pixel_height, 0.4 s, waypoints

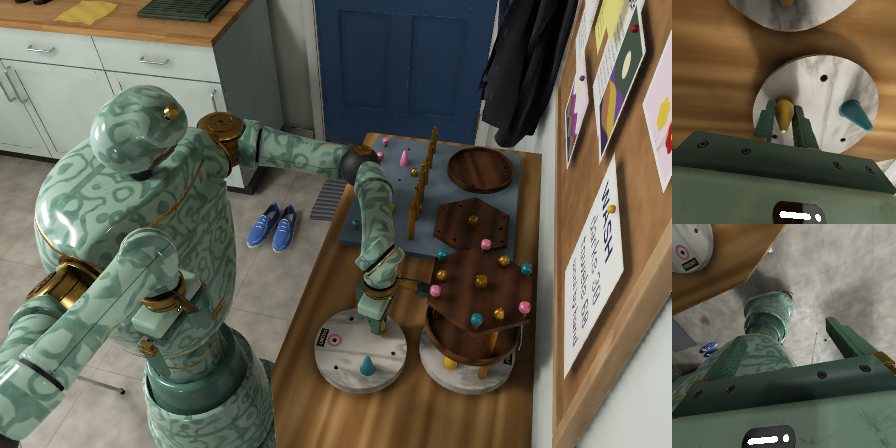R -291 771 502, 0 100 0, -41 0 -91, 110. L 41 968 659, 0 100 0, -43 0 -90, 24. Base. Camera 1016, -4 71 70, 100 5 0

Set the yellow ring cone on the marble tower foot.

R184339245 L378325038500500500476 B500500500
